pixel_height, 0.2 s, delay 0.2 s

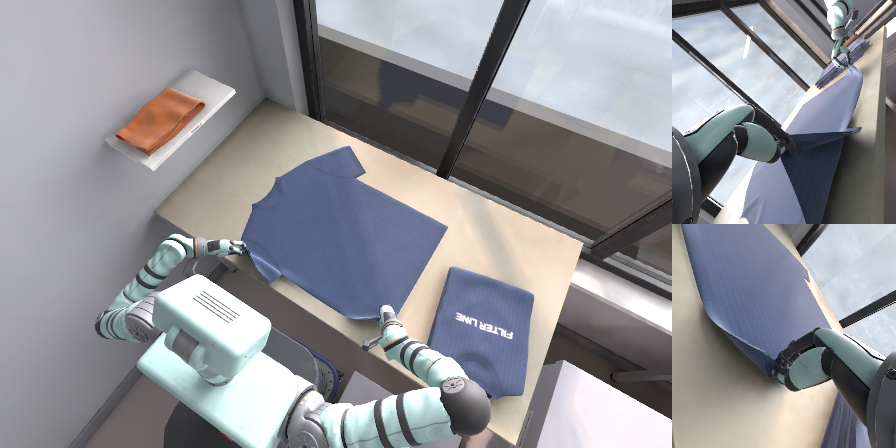R 116 1102 218, 0 100 0, 3 0 100, 0, tips 16 37 102, 18 49 105, 8 47 105. L -349 1031 426, 53 84 11, -82 54 -18, 0, tips 11 -46 99, 17 -34 100, 0 -46 105. Base. Camera 1151, -3 89 46, 100 3 0

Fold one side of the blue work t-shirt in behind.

R384316056498500500500t503530481i498475487m497487493 L246238157497494511500t507478484i499512491m503512493 B500500500
